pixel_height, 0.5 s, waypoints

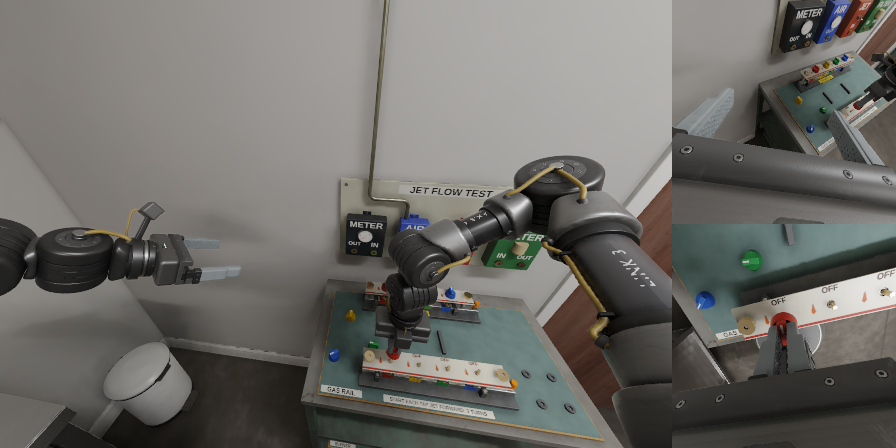R 143 548 291, 0 100 0, 99 0 -15, 9. L -245 325 367, 65 49 58, 67 -1 -74, 110. Base. Camera 712, 0 55 84, 100 0 0

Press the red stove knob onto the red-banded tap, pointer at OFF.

R392351148500498500492 L222256387 B500500500
